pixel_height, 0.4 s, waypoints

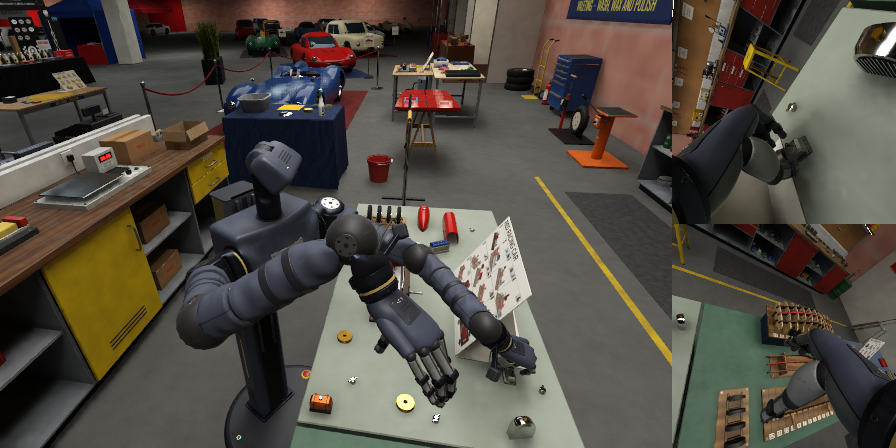R 104 473 390, 0 100 0, 76 0 -65, 96, tips 15 -12 123, 21 106 124, 4 106 125, -13 107 122, -28 104 102. L 456 857 686, 8 94 33, -97 0 24, 24, tips 15 -20 124, 15 -74 125, 6 -43 74, -10 -41 66, -21 -39 59. Base. Camera 892, -1 49 87, 100 3 0

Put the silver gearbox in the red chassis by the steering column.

R411365418 L510371022500501500499t500500500i500500500m500500500r500500500l501501500 B500500500
